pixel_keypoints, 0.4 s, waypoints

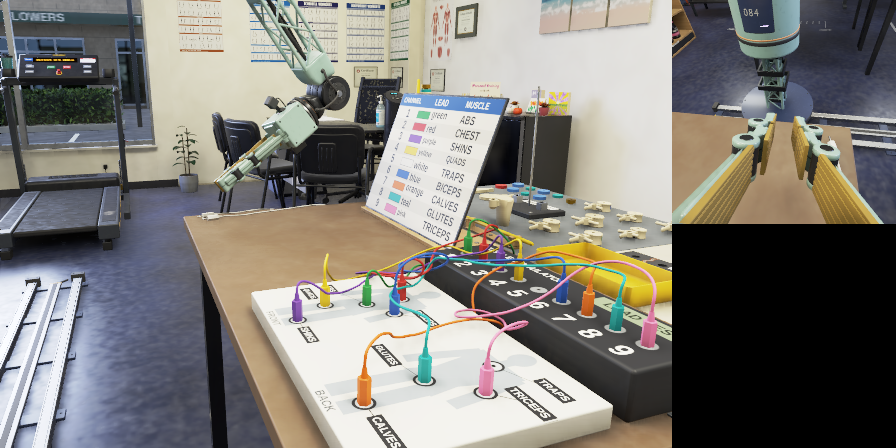R -254 -102 1318, -69 67 -26, -41 -7 91, 24. Base. Camera 1117, 0 -97 -25

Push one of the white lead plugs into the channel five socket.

R419407557383446551377443546 B500500500
